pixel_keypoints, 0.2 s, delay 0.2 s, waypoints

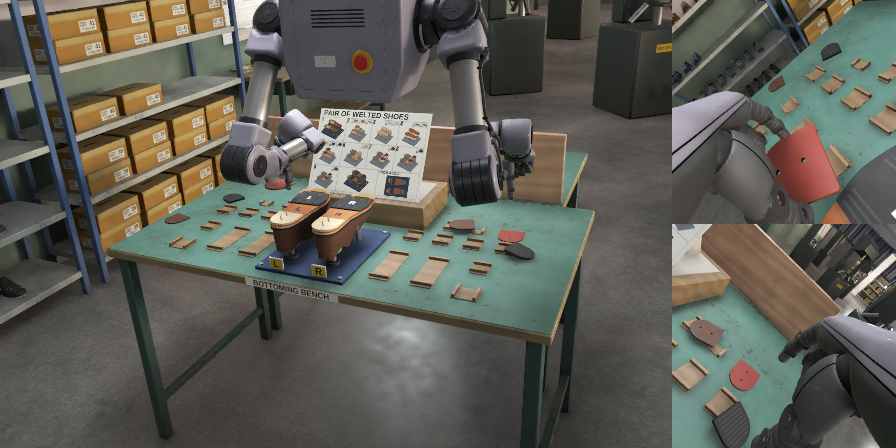R 470 -104 1700, 14 84 52, 26 -54 80, 55, tips 15 -2 125, 25 94 126, 5 44 74, -11 40 66, -27 38 59. L -178 -122 1918, 7 90 42, 82 19 -54, 48, tips 15 -4 124, 24 -90 126, 5 -44 67, -12 -41 60, -27 -38 55. Base. Camera 837, -7 -91 -40

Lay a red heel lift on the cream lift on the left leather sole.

R674380500674450502674431498t500499499i500500500m500500499r500500500l500500500 L436381500447440502434436498t501495500i500504500m500500500r500501500l500500500 B497467541
